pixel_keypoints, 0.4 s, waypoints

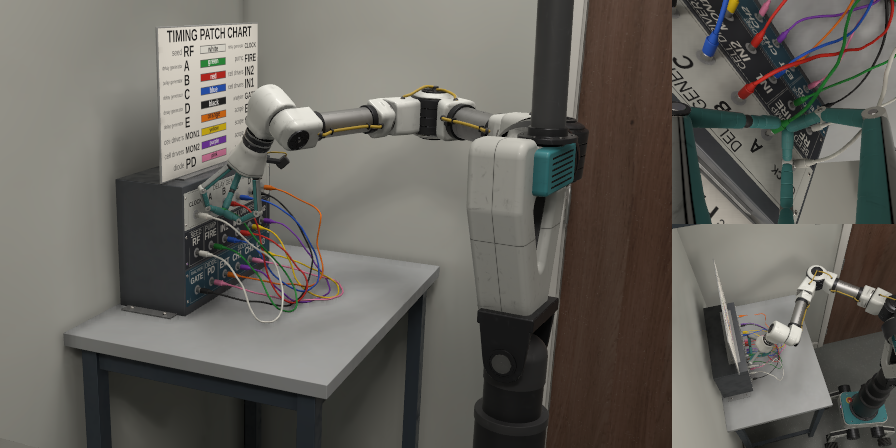R -248 -7 1832, -42 75 51, -6 54 -84, 6, tips 0 -11 166, 5 7 166, -4 8 167. Base. Camera 656, 2 -97 -26

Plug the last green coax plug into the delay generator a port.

R400425498382485501378497496t500523485i478483482m521483481 B500500500
